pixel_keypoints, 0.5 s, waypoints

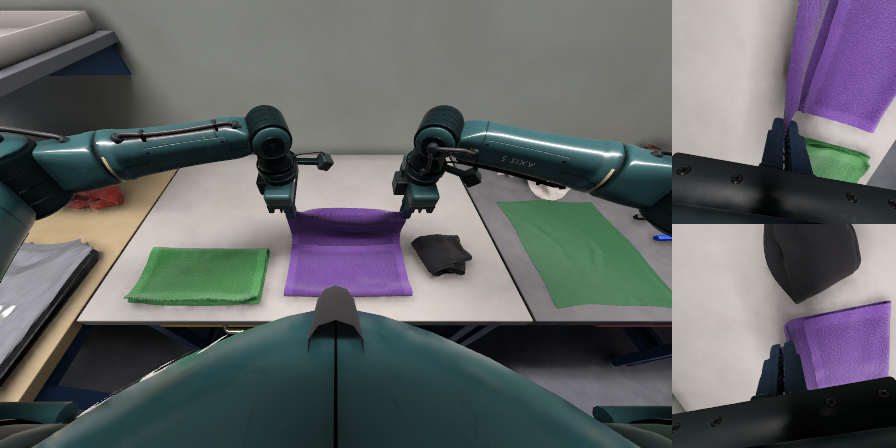R 157 -28 542, 1 53 85, 0 85 -53, 4. L -101 -28 542, 1 53 85, 0 85 -53, 4. Base. Head 0 50. Camera 1310, 0 -64 -77

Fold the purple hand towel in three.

R591463420571503441573513449 L439462418452513448452502440
